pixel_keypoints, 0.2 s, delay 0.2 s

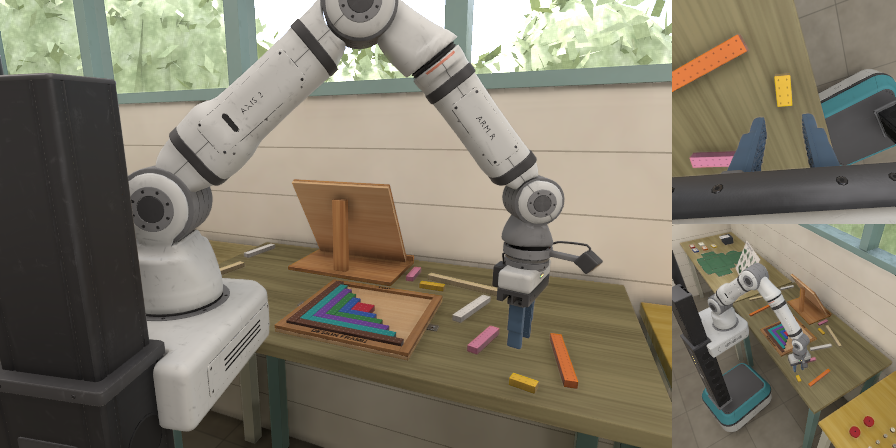R 296 179 721, 1 97 24, -63 20 -75, 34. Base. Camera 440, -2 -97 -24

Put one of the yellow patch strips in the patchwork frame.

R694559488693657488683676488 B500500500
